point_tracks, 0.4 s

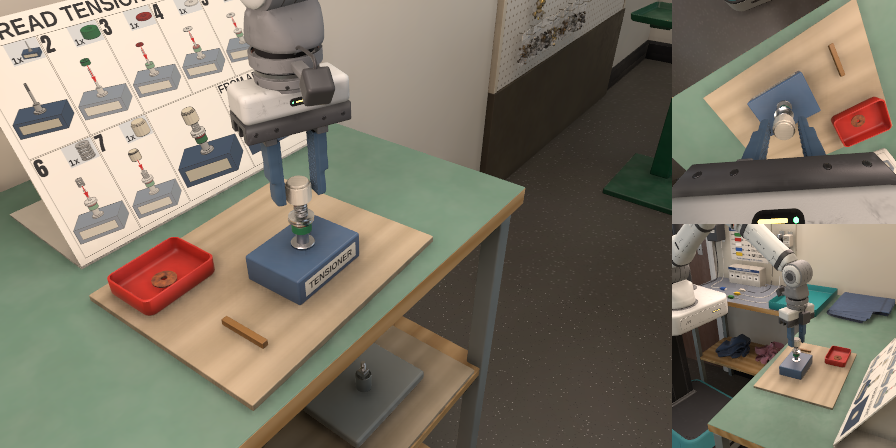R -40 -40 651, 5 82 57, -89 29 -35, 35. Camera 457, -4 -82 -57
0: (286.8, 78.3, 0.582)
1: (320.4, 178.8, 0.660)
2: (273.2, 192.7, 0.641)

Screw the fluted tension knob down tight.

0: (287.9, 78.3, 0.583)
1: (317.5, 179.8, 0.659)
2: (276.3, 191.8, 0.642)
